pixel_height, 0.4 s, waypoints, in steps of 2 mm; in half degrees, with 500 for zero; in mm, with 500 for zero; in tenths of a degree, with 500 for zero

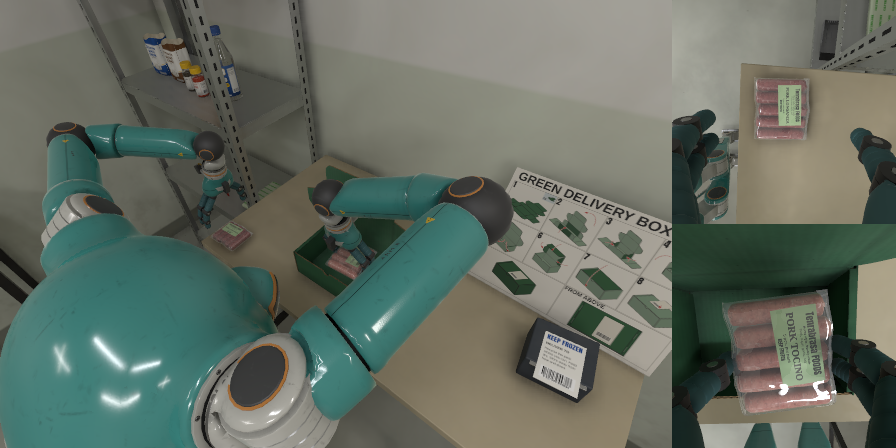R -13 673 571, 13 98 16, 77 0 -64, 81, tips 0 -50 145, 12 47 146, -12 49 146. L -378 668 777, -16 98 13, 64 0 77, 121, tips 0 70 146, 12 -68 147, -12 -68 147. Base. Camera 1573, -5 70 72, 100 7 0

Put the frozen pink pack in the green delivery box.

R340249449501501500485t500522498i500477498m500486500 L223208452500500500500t500499500i500500500m500500500 B500500500
